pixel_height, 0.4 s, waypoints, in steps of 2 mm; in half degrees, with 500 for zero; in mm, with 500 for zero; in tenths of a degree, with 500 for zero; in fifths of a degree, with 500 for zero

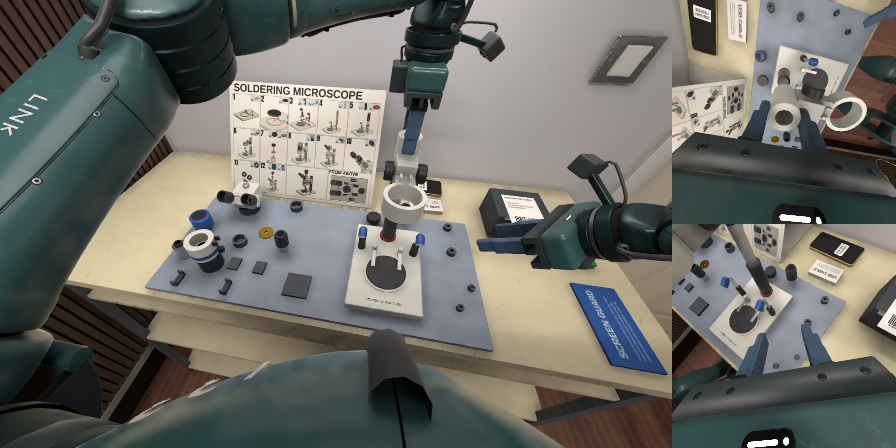R 269 326 284, -42 71 57, 81 0 59, 47. L 124 214 406, -1 100 0, -18 0 -98, 40. Base. Head 10 46. Camera 1342, 0 72 70, 100 0 0

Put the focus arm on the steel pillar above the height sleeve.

R494236508 L407142561499500500460 B500500500 E499500
